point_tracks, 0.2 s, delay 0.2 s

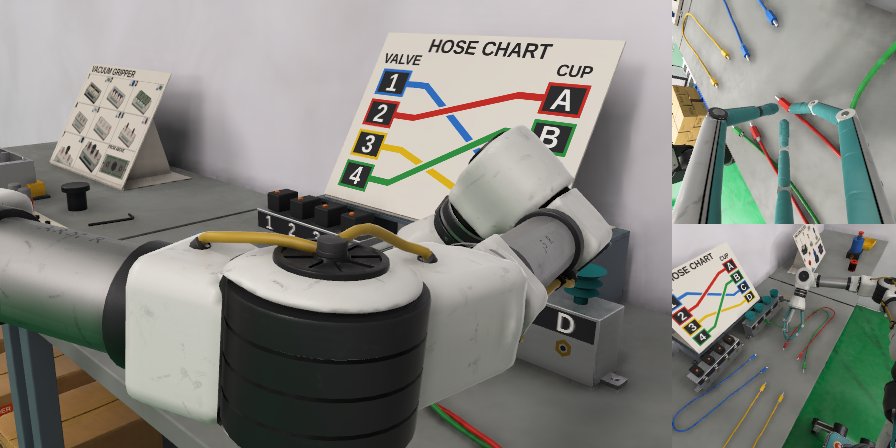R 18 130 835, -50 60 62, 57 77 -28, 18, tips 0 -16 200, 13 8 199, -13 8 200. Base. Camera 1230, 1 -96 -29
0: (408.2, 277.3, 0.760)
1: (341.0, 320.1, 0.840)
2: (359.8, 346.6, 0.830)
3: (0.000, -0.016, 0.200)
4: (0.013, 0.008, 0.199)
5: (-0.013, 0.008, 0.200)
base: (0.000, 0.000, 0.000)

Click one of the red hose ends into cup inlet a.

0: (407.2, 301.6, 0.769)
1: (340.8, 341.7, 0.849)
2: (359.3, 368.1, 0.838)
4: (0.013, 0.008, 0.200)
